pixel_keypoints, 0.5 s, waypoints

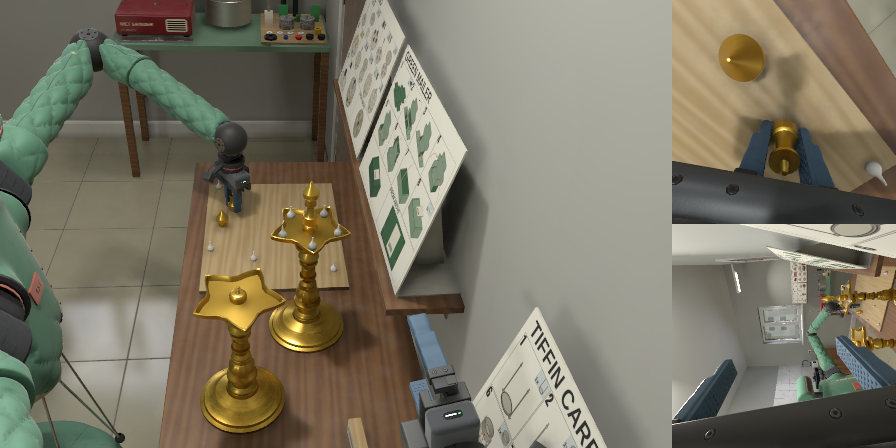R 94 151 734, -19 -64 74, 9 74 67, 110. L -284 -53 1828, -6 80 60, -64 -49 60, 28. Camera 1087, 5 -80 -59

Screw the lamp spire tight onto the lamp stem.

R618847499 L394396458394451455398457464
